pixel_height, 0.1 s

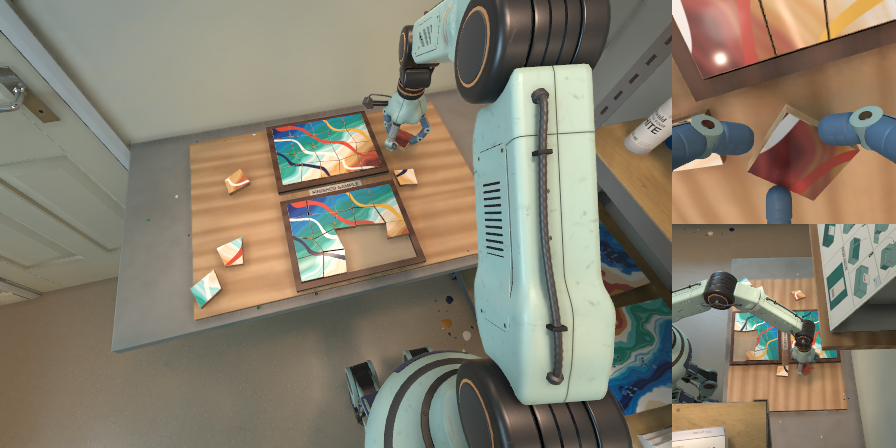R 164 615 597, 0 100 1, 54 -1 84, 49, tips 0 -29 137, 31 14 138, -31 14 139. Base. Camera 685, 0 87 49, 100 0 0

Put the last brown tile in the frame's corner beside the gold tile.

R399159071499479500485t500500500i491499497m509498497 B500500500
